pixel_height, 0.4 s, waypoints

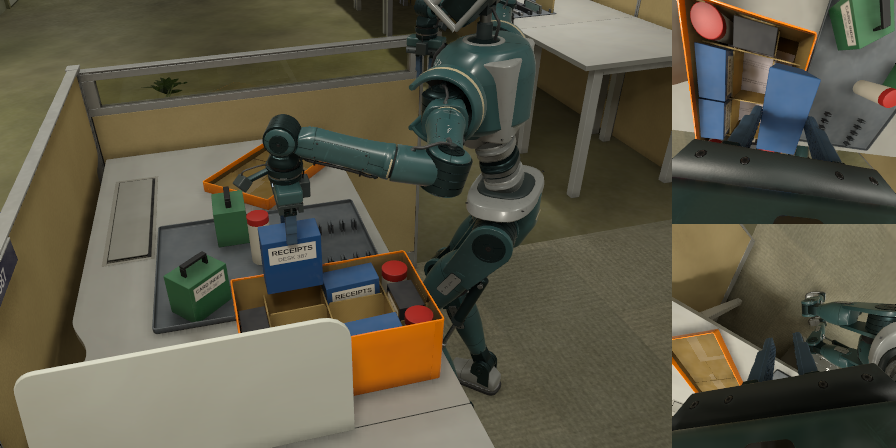R 250 631 1847, -1 100 1, 89 1 -47, 26. L -122 651 1026, -3 100 8, -23 -9 97, 60. Base. Camera 949, -2 53 85, 100 4 0

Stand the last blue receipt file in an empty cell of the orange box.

R424075319 L291262211500500500495 B500500500
